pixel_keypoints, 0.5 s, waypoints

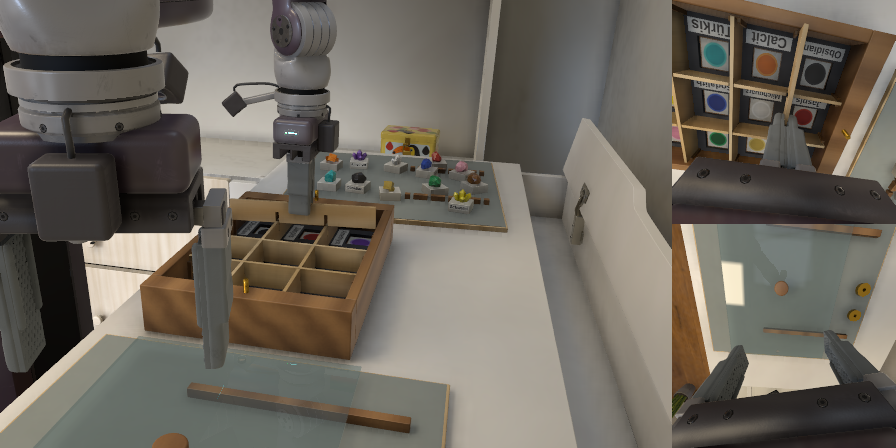R -120 64 346, -2 93 37, 100 0 6, 94. L -47 -27 831, -3 93 37, 22 -35 91, 3. Base. Camera 361, 2 -93 -37

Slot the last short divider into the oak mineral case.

R259354500 L467347504466476501463482506 B500500500
